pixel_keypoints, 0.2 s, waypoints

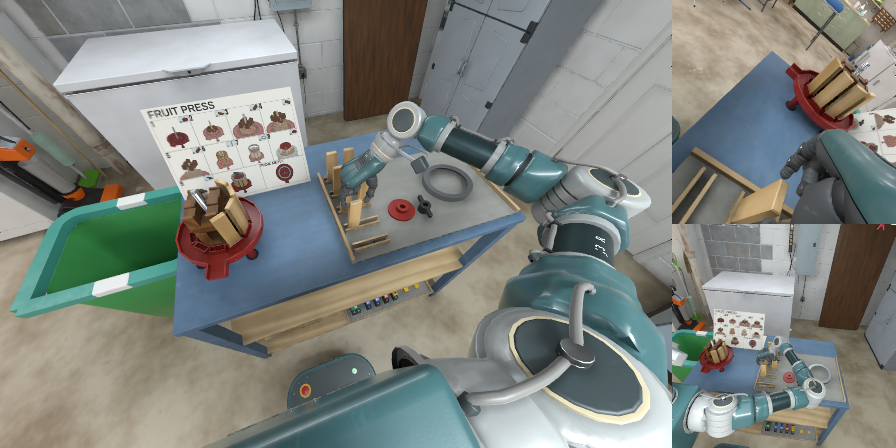R 54 -61 597, 0 58 82, -95 25 -17, 27, tips 15 18 124, 15 76 125, 6 43 74, -10 41 66, -21 39 59. Base. Head -18 55. Camera 592, 0 -57 -82

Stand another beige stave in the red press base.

R523414508528463508509470505t500500500i500500500m500500499r500500500l501500500 B500500500 E500500
